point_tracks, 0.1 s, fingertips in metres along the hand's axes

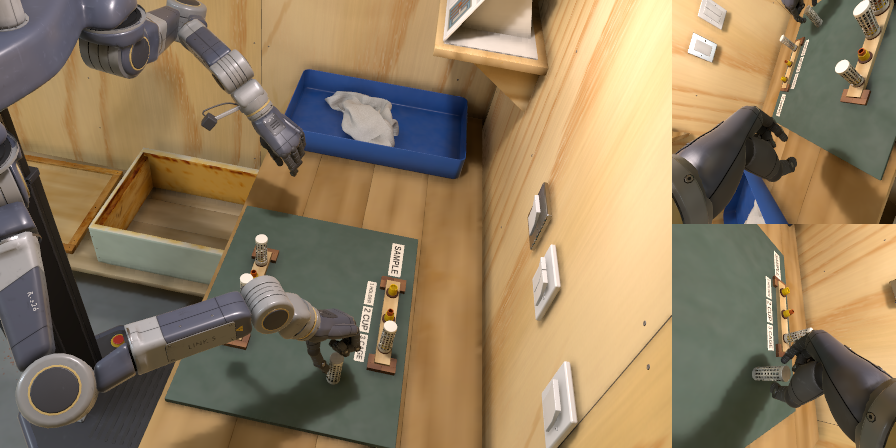R -1 244 1055, 16 85 50, 71 -44 54, 21, tips 15 22 124, 15 73 126, 6 44 74, -10 40 66, -22 39 60. L -110 -127 1284, 13 51 85, -72 -54 44, 16, tips 15 -25 124, 15 -68 125, 7 -44 74, -9 -40 66, -22 -39 60. Base. Camera 996, 10 -70 -71
0: (323.3, 305.6, 0.996)
1: (326.1, 364.0, 1.044)
2: (342.4, 351.0, 1.067)
3 thumb: (0.015, 0.022, 0.124)
4 index: (0.015, 0.073, 0.126)
5 middle: (0.006, 0.044, 0.074)
6 ring: (-0.010, 0.040, 0.066)
7 little: (-0.022, 0.039, 0.060)
10: (273.1, 130.5, 1.182)
11: (279.6, 161.6, 1.292)
12: (290.8, 169.8, 1.276)
13 thumb: (0.015, -0.025, 0.124)
14 index: (0.015, -0.068, 0.125)
15 middle: (0.007, -0.044, 0.074)
16 ring: (-0.009, -0.040, 0.066)
17 little: (-0.022, -0.039, 0.060)
base: (0.000, 0.000, 0.000)

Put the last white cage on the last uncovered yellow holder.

0: (323.3, 306.7, 0.999)
1: (326.1, 364.9, 1.047)
2: (342.3, 351.9, 1.069)
3 thumb: (0.015, 0.021, 0.124)
4 index: (0.015, 0.072, 0.126)
7 little: (-0.021, 0.039, 0.059)
10: (273.1, 130.5, 1.182)
11: (279.6, 161.5, 1.292)
12: (290.8, 169.8, 1.276)
17 little: (-0.021, -0.040, 0.059)
